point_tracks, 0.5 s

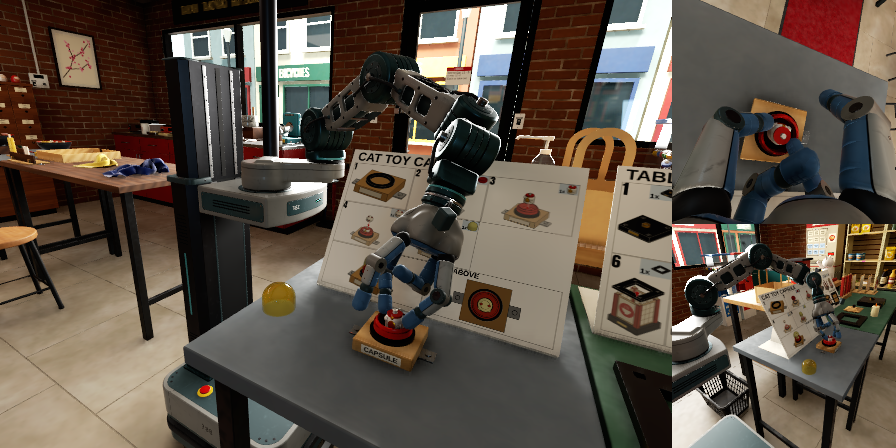R 89 124 492, -41 91 -2, -54 -23 81, 29, tips 0 -31 158, 70 0 161, 0 17 160, 24 0 98. Base. Camera 324, 4 -95 -30
0: (427.6, 232.7, 0.495)
1: (406.7, 313.5, 0.472)
2: (384.1, 299.3, 0.512)
3: (0.000, -0.031, 0.158)
4: (0.070, 0.000, 0.161)
5: (0.000, 0.017, 0.160)
6: (0.024, 0.000, 0.098)
base: (0.000, 0.000, 0.000)

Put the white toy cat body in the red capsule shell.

0: (428.8, 223.7, 0.490)
1: (409.1, 305.6, 0.466)
2: (383.8, 290.5, 0.510)
3: (0.000, -0.030, 0.158)
4: (0.059, 0.000, 0.159)
5: (0.000, 0.024, 0.158)
